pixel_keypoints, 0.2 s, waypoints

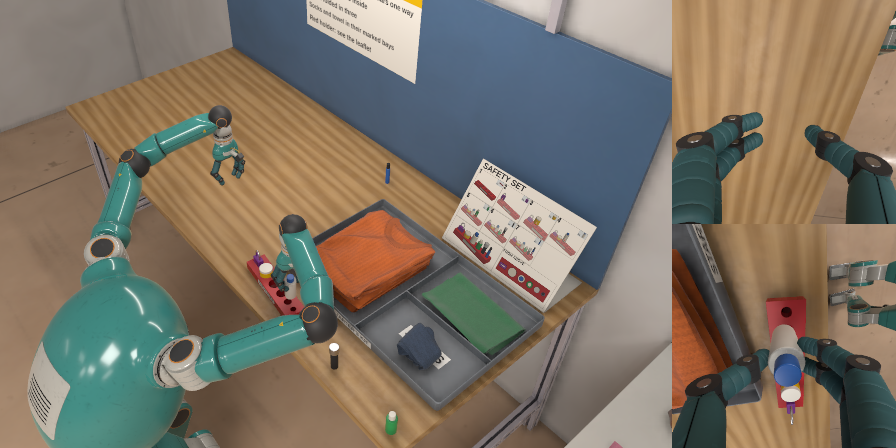R -129 166 1823, -8 66 74, -85 35 -40, 25, tips 0 -21 145, 12 21 147, -12 21 147. L -356 -157 2105, 0 73 68, -69 49 -53, 42, tips 0 30 146, 12 -29 147, -12 -29 147. Base. Camera 1488, -1 -74 -68

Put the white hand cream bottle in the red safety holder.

R448534513452570511443575515t500519493i500485495m500485495 L388385500387434501399423499t500499500i500500500m500500500 B500500500
